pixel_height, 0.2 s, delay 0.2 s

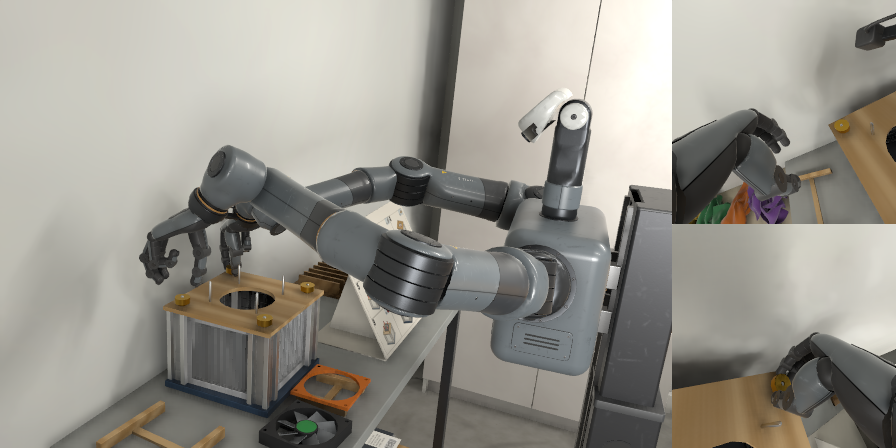R -194 501 1291, 0 100 0, -37 0 93, 21, tips 16 28 124, 25 66 125, 6 65 124, -13 42 57. L -243 414 1007, 0 100 1, 98 0 -22, 44, tips 17 -17 123, 26 -77 124, 6 -77 125, -13 -40 67. Base. Camera 697, 2 29 96, 100 -6 0

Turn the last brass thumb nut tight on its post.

R232264199499438499504t500497500i500503500m500503500r500499500 L177275283t500500500i500500500m500501500r500500500 B500500500
